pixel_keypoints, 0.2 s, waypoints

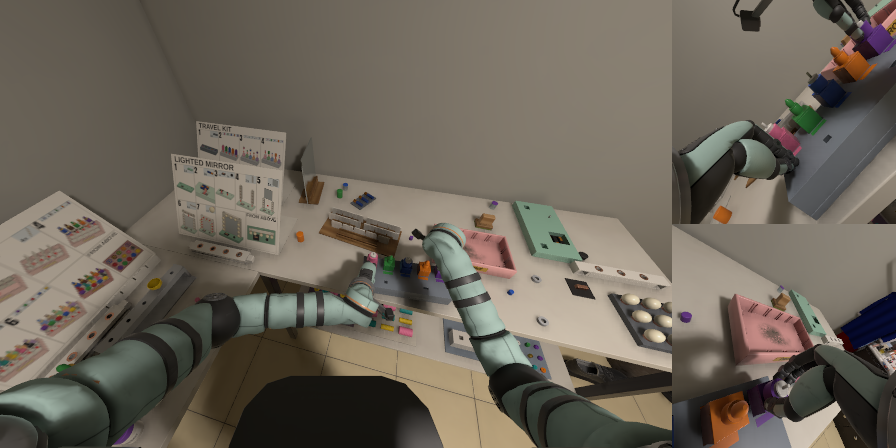R 328 126 677, -1 67 74, 92 -28 27, 20, tips 13 22 105, 20 54 106, 5 55 105. L 100 161 694, 9 36 93, -23 92 -33, 0, tips 13 -42 103, 20 -41 105, 6 -43 105. Base. Head 0 45. Camera 673, 0 -68 -73

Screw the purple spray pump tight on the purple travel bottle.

R623524502603562506610559496t501506499i500496499m500498499 L533567507530582505532572505t500501500i499502500m500503499 B500500500
